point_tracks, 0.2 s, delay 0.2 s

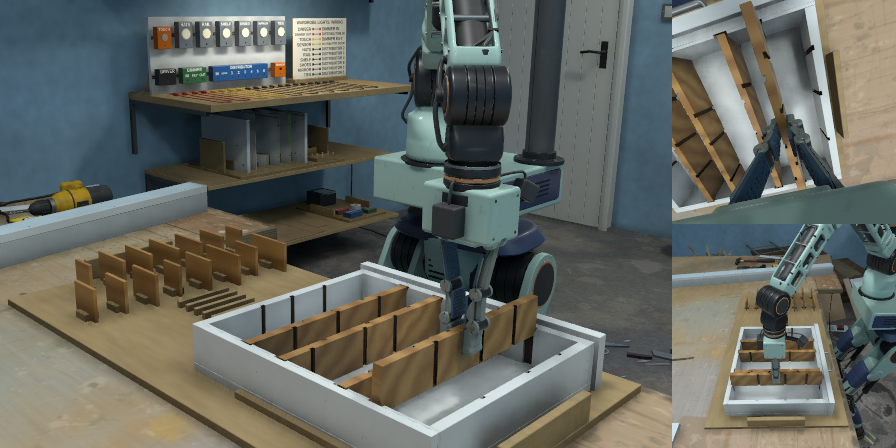R 151 130 951, -1 97 26, 70 19 -68, 12. Base. Camera 1268, 1 -96 -26
0: (467.8, 235.6, 0.919)
1: (451.8, 329.2, 0.962)
2: (473.9, 336.9, 0.940)
base: (0.000, 0.000, 0.000)

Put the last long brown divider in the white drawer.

0: (466.2, 257.7, 0.927)
1: (454.5, 351.2, 0.965)
2: (468.1, 356.2, 0.951)
